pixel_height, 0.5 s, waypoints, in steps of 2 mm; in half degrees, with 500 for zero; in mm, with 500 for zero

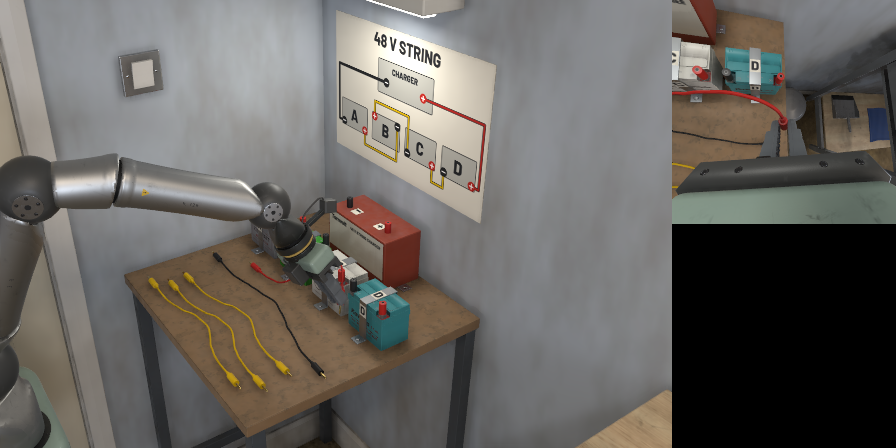R -3 765 1099, 51 86 7, 58 -28 -76, 11. Camera 1722, 0 49 87, 100 1 0

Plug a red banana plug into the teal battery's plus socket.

R352292477543537482489
